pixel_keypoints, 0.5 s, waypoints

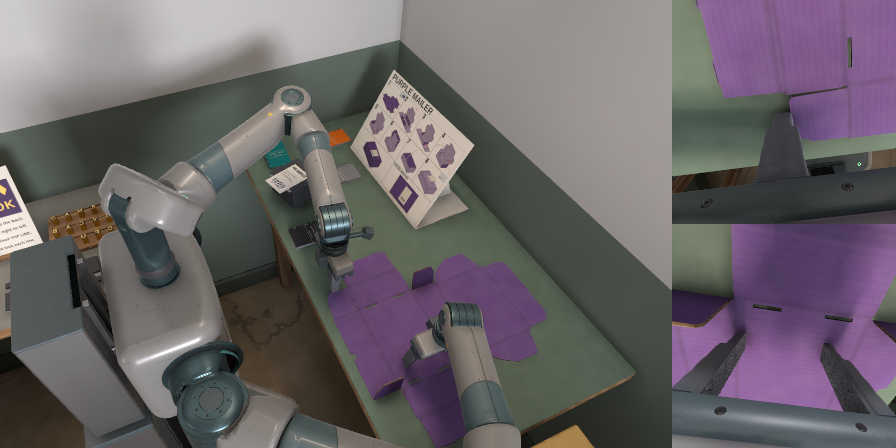R 215 309 1208, -10 47 88, -92 30 -27, 95. L -5 165 1337, -1 67 75, 40 69 -61, 0. Base. Camera 1118, -1 -68 -74

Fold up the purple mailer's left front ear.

R602674507609679507566707506 L504550450506598453503589453 B500500500
